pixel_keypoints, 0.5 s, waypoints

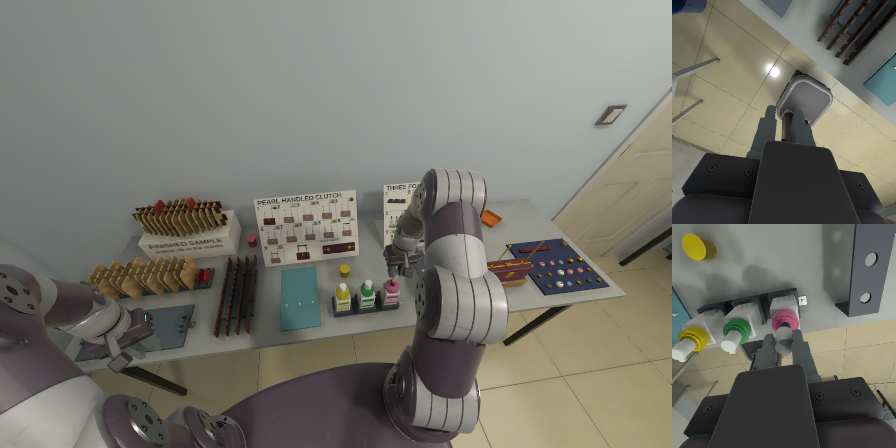R 199 160 826, -1 69 73, 99 -9 10, 22. L -439 289 574, 1 69 72, 85 -38 36, 22. Base. Camera 915, 0 -69 -72

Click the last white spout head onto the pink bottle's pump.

R565539505555571505561570503 L279653500322675500302690500 B500500500
